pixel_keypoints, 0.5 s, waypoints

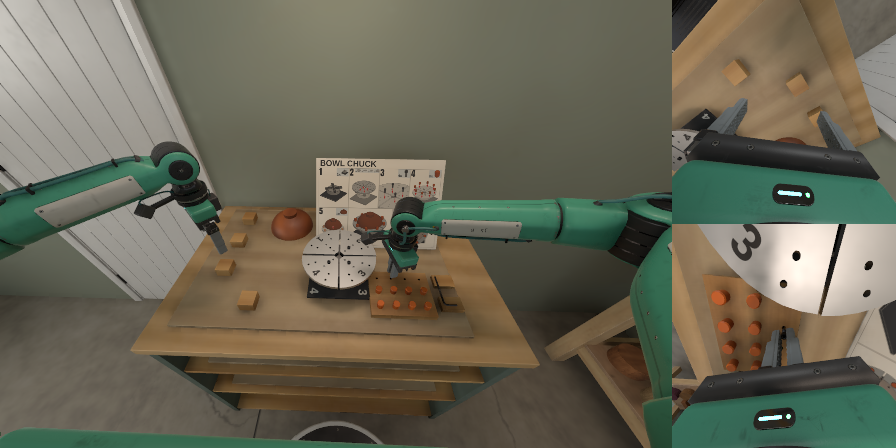R 165 138 653, 0 74 67, -24 -65 72, 8. L -324 34 589, 0 75 66, -69 -48 54, 104. Base. Camera 604, 0 -75 -66

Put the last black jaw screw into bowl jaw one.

R555488418550542434545535422 L358462500 B500500500
